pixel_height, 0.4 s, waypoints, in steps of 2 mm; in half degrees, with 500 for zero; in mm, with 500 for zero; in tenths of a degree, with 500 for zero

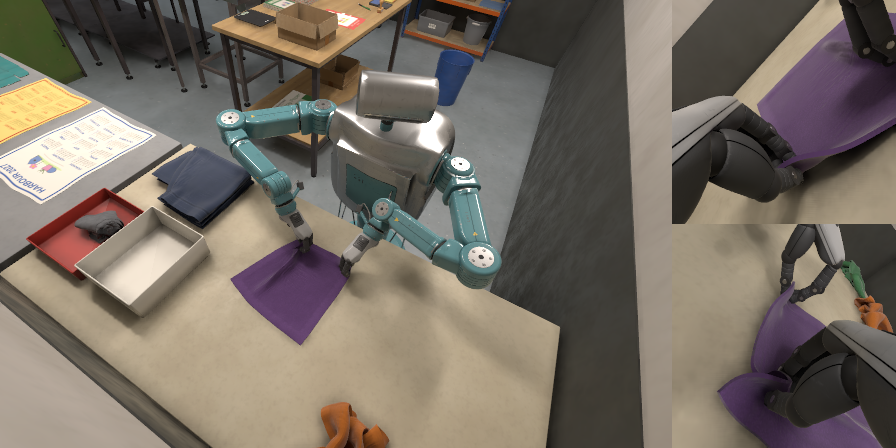R -48 864 583, 1 100 -2, 63 -2 -78, 2, tips 17 41 123, 20 58 125, 4 59 125. L 98 856 492, -11 98 -13, 62 18 76, 0, tips 16 -41 123, 20 -56 125, 5 -55 124. Base. Camera 1684, 6 79 61, 100 -7 0

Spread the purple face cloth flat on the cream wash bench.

R301242411501494501509t498491502i501505500m500504501 L346268414t501484494i500512495m500504498 B500500500
